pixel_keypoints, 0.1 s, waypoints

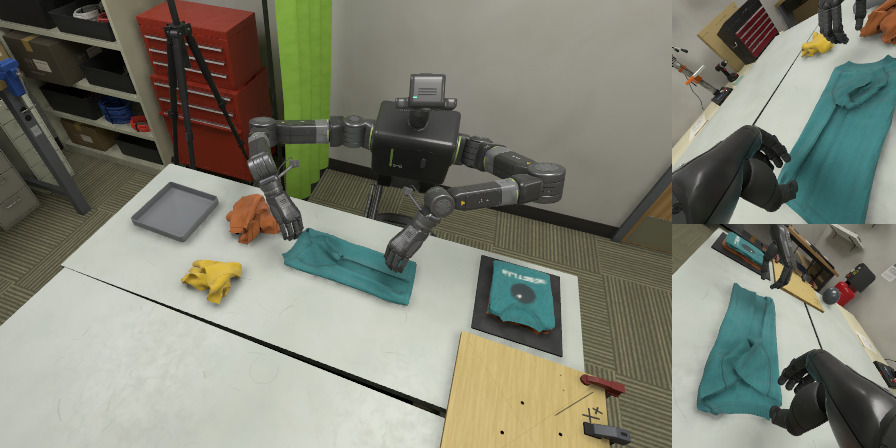R -141 16 1231, -2 68 73, 65 56 -51, 31, tips 15 24 125, 21 70 126, 4 70 125, -13 70 122, -27 71 109. L 183 107 1159, -2 69 73, 81 -41 41, 27, tips 15 -26 124, 21 -67 126, 4 -68 126, -13 -68 121, -28 -70 109. Base. Camera 1026, 2 -68 -73

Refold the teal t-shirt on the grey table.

R453471501449505501462519499t500498500i500502500m500502500r500502500l500503500 L547502524550537522535546524t500504501i500495500m500496500r500495500l500495500 B500500500
